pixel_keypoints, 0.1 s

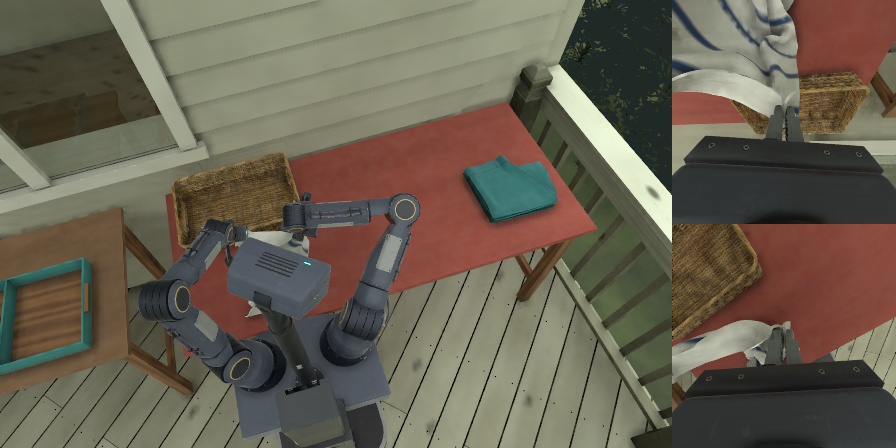R -107 27 1526, 5 21 98, 98 18 -9, 4. L -332 43 1535, 3 9 100, -99 10 3, 4. Base. Camera 2403, -7 -52 -85

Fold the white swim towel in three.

R464493489466503490470503491 L391511484398515485403514486
